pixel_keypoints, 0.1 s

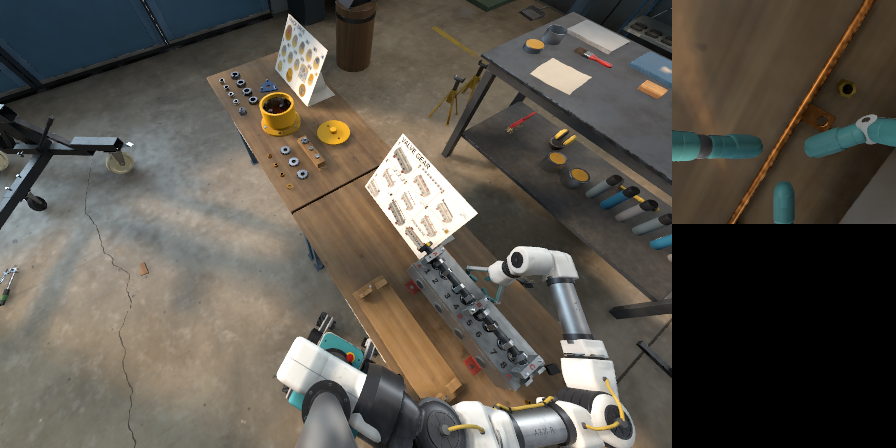R 551 235 977, 0 45 89, -86 46 -23, 34, tips 0 -24 167, 20 12 168, -20 12 167. Base. Camera 1008, -1 -44 -90

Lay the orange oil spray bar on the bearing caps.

R655579520643584519631597517t500500501i500500500m499500500 B500500500
